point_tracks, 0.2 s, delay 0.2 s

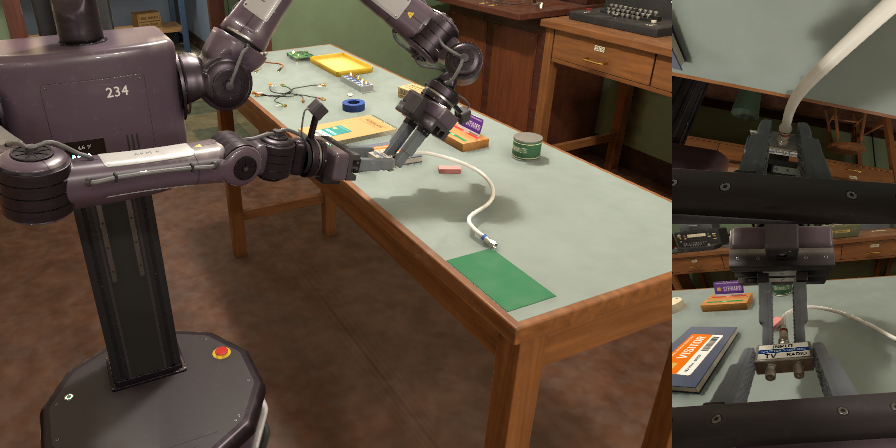R 73 -120 1141, 86 -4 52, 49 40 -78, 54. L 109 -125 1160, -59 80 11, 49 46 -74, 23. Camera 1312, -2 -88 -47
0: (318.1, 156.2, 1.079)
1: (364.7, 150.9, 1.169)
2: (386.4, 163.9, 1.112)
10: (433.1, 102.7, 1.147)
11: (400.2, 160.2, 1.144)
12: (387.2, 151.2, 1.176)

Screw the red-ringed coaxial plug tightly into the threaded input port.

0: (318.2, 156.4, 1.078)
1: (366.1, 151.8, 1.165)
2: (385.1, 163.1, 1.115)
10: (452.6, 126.5, 1.114)
11: (398.4, 166.8, 1.155)
12: (389.7, 145.8, 1.163)
